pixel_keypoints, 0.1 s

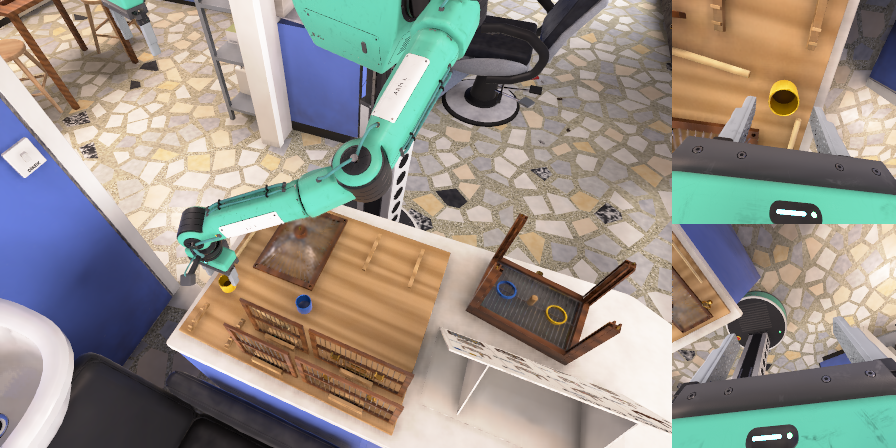R -468 -438 900, 2 59 81, -76 -51 39, 110. L -291 132 963, 2 59 81, -91 -32 25, 64. Base. Camera 930, -2 -59 -81

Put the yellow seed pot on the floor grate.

R280147500321240500290214500 L376546524376573521402590522 B500500500
